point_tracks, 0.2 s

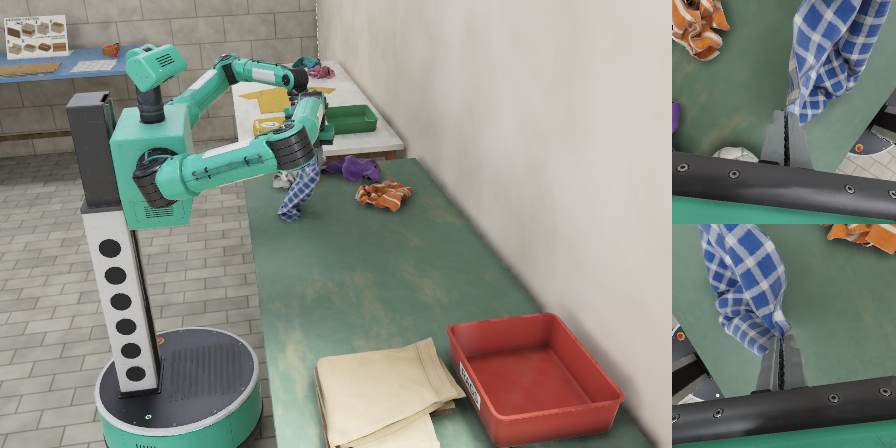R -56 -207 2059, 7 72 69, 99 4 -14, 3. L -101 -293 2235, 18 97 19, -83 25 -49, 2. Base. Camera 968, -3 -89 -45
0: (313.9, 127.2, 1.976)
1: (313.9, 158.0, 2.061)
2: (320.9, 158.2, 2.057)
10: (299.2, 103.7, 2.212)
11: (303.0, 139.0, 2.230)
12: (308.5, 137.8, 2.240)
base: (0.000, 0.000, 0.000)

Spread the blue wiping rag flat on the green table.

0: (313.9, 123.0, 1.929)
1: (312.9, 153.1, 2.018)
2: (319.3, 153.1, 2.018)
10: (299.0, 97.4, 2.185)
11: (302.3, 133.1, 2.194)
12: (308.0, 132.2, 2.202)
